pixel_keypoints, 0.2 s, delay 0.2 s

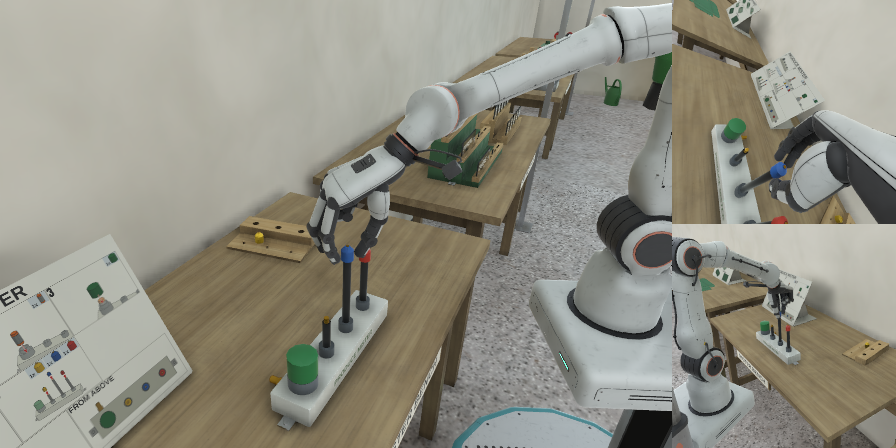R 21 47 893, -10 85 52, -96 6 -28, 30, tips 21 41 176, 34 93 178, 8 92 178, -15 57 93, -31 56 81. Base. Camera 697, 1 -88 -48

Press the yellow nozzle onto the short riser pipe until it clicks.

R517437493524522494495525492t500499501i500501500m500500500r500500500l500500503 B500500500
